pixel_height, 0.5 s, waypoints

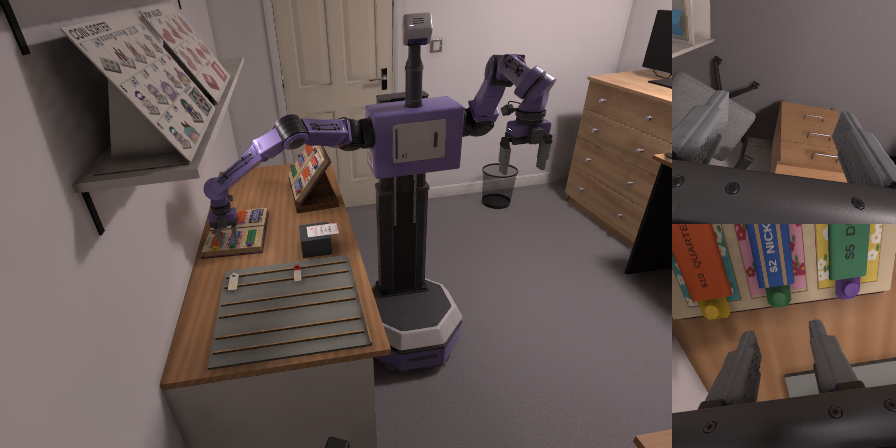R -460 806 1307, -1 100 0, 99 0 10, 45. L 461 473 1042, 0 100 0, 99 0 13, 94. Base. Camera 884, -4 51 86, 100 8 0

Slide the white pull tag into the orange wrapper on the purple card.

R231261073499497499500 L521166410500500500500 B500500500
